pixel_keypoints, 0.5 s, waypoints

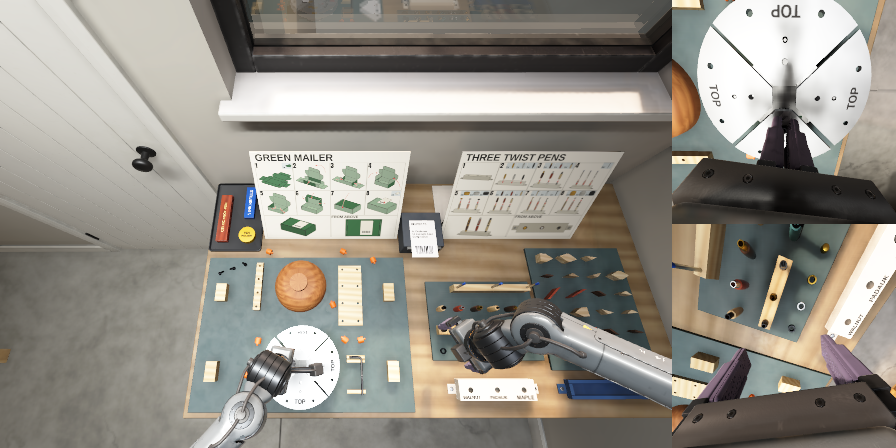R 299 296 769, 0 36 93, 51 80 -31, 94. L -129 364 800, 0 36 93, -17 92 -35, 9. Base. Head 0 69. Camera 1813, 0 -36 -93

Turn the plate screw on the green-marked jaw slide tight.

R640677500 L441715500445711506453708495
